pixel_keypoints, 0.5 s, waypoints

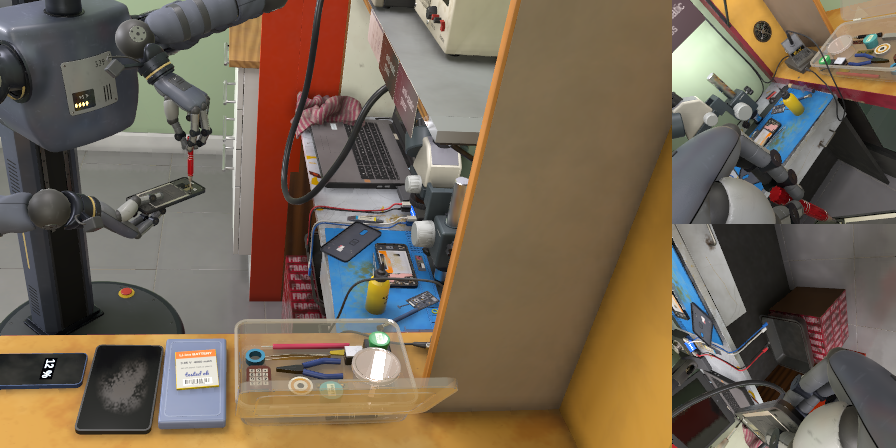R -356 -45 1447, 67 -54 51, 22 80 56, 2, tips 15 37 124, 19 55 126, 4 53 125, -12 48 119, -27 49 109. L -291 -160 1424, 0 87 49, -94 -17 30, 0, tips 17 -39 124, 24 -52 125, 7 -56 125, -11 -43 56, -22 -42 51. Camera 1711, 10 -83 -55

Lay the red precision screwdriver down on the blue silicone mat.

R275514501323460501326469499t499527487i500477489m500495498r501497499l500500500 L346293500349379500358381501t503486495i498503499m499509496r500500500l501501501
